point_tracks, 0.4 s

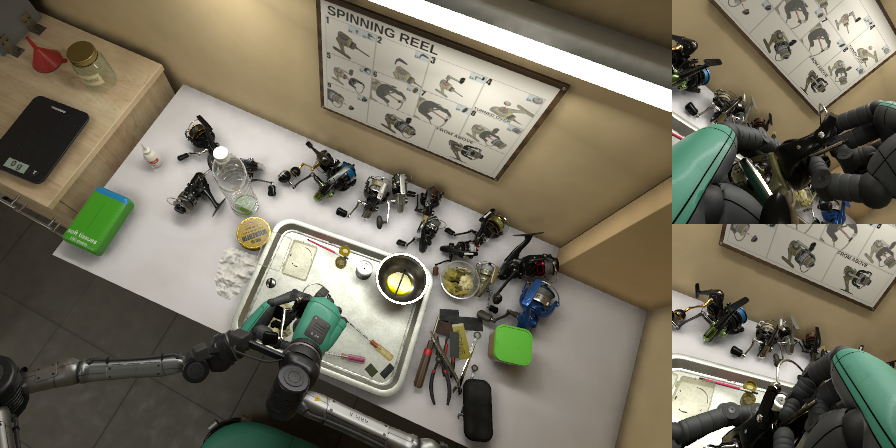R -48 163 837, -12 6 99, 57 -81 12, 0, tips 17 36 106, 19 55 108, 6 45 64, -10 43 56, -22 42 52. L -57 197 853, 99 16 0, -15 92 -35, 76, tips 15 -1 125, 23 -95 125, 5 -89 125, -10 -43 55, -22 -42 51. Base. Camera 1039, 0 -36 -93
0: (315.1, 317.4, 0.718)
1: (307.2, 312.3, 0.836)
2: (313.2, 303.6, 0.838)
3: (0.017, 0.036, 0.106)
4: (0.019, 0.055, 0.108)
5: (0.006, 0.045, 0.064)
6: (-0.010, 0.043, 0.056)
7: (-0.022, 0.042, 0.052)
10: (245.6, 313.8, 0.853)
11: (301.8, 348.6, 0.836)
12: (310.3, 299.5, 0.870)
13: (0.015, -0.001, 0.125)
14: (0.023, -0.095, 0.125)
15: (0.005, -0.089, 0.125)
16: (-0.010, -0.043, 0.055)
17: (-0.022, -0.042, 0.051)
base: (0.000, 0.000, 0.000)

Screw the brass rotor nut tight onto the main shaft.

0: (318.1, 321.1, 0.718)
1: (307.7, 313.7, 0.836)
2: (312.4, 303.3, 0.837)
3: (0.017, 0.034, 0.106)
4: (0.019, 0.057, 0.108)
6: (-0.011, 0.042, 0.057)
7: (-0.021, 0.041, 0.052)
10: (245.7, 314.5, 0.852)
11: (302.6, 345.5, 0.837)
12: (309.8, 303.9, 0.866)
13: (0.018, -0.040, 0.121)
14: (0.022, -0.065, 0.124)
15: (0.005, -0.079, 0.125)
16: (-0.010, -0.043, 0.056)
17: (-0.021, -0.042, 0.051)
